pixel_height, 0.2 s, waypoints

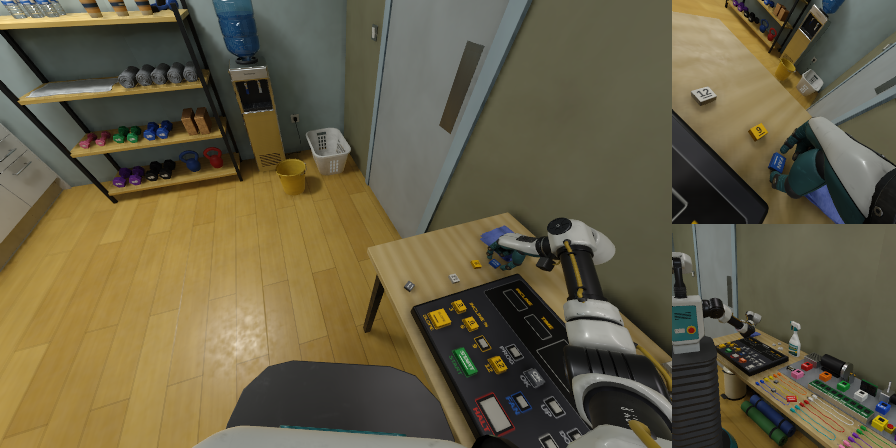R 513 627 398, -1 100 0, -50 0 87, 18, tips 15 23 124, 15 69 126, 6 43 74, -10 40 66, -21 39 60. Base. Camera 649, 0 75 67, 100 0 0

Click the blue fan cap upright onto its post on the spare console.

R494261014500499500493t500504500i500493500m500500500r500500499l499500499 B500500500
